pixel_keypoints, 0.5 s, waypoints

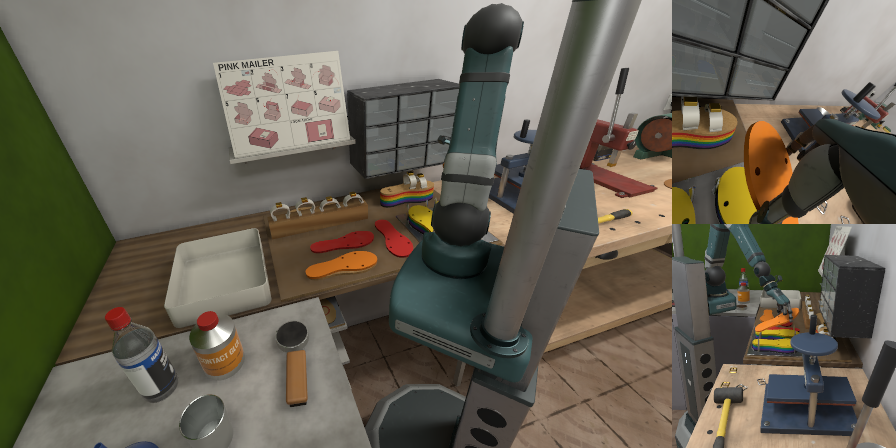R 431 -167 1115, -10 77 64, 61 -46 65, 55, tips 15 -1 126, 15 93 126, 6 44 64. Base. Camera 1581, -6 -84 -54

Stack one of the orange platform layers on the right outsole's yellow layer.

R632411540617459542623450532t500506501i499493502m500501499 B500500500
